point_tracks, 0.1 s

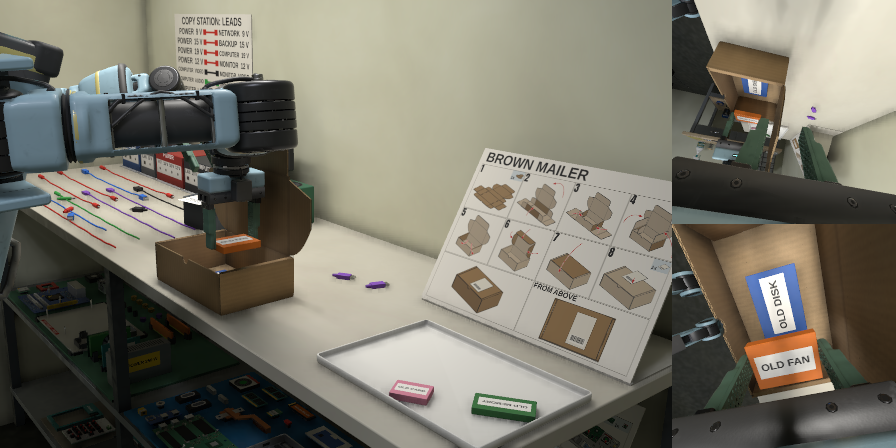R -187 26 1367, -2 97 25, 80 -14 59, 75. L -273 -125 1579, 44 83 -34, 78 -17 60, 37. Base. Camera 495, 1 -96 -26
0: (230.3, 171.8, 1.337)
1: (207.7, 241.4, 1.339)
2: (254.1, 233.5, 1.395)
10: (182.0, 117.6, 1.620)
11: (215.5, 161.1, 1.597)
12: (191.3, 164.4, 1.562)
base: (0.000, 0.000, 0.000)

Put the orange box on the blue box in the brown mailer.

0: (216.8, 167.3, 1.374)
1: (196.4, 234.9, 1.378)
2: (239.1, 227.7, 1.431)
10: (181.9, 117.6, 1.620)
11: (215.5, 161.1, 1.596)
12: (191.2, 164.4, 1.562)
